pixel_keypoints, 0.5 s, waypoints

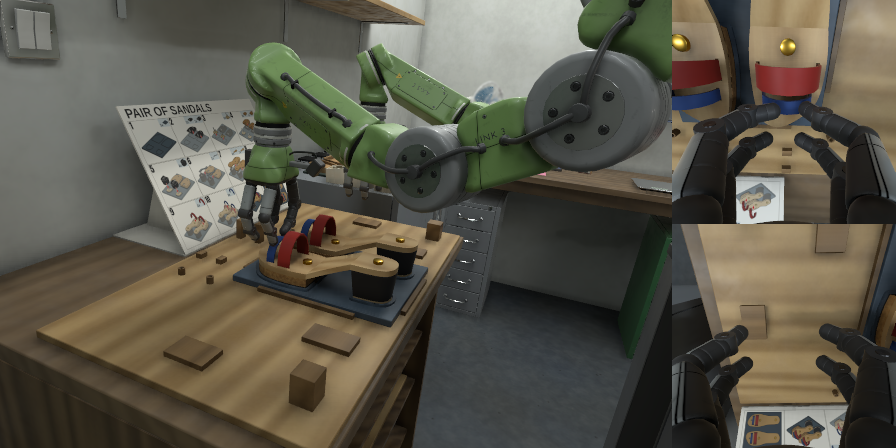R 63 -81 1009, -8 94 33, -41 27 -87, 70, tips 19 -43 147, 18 43 146, -18 42 146, -18 -43 147. L -110 13 773, -6 94 33, -41 28 -87, 17, tips 19 21 146, 18 -11 140, -18 -19 146, -18 20 146. Base. Camera 365, 7 -94 -33

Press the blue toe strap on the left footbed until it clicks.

R532363501534439504518452498t500500500i500500500m500500500r500500500 L437409500430518502439509496t500494498i500498504m500507497r500493497 B500500500
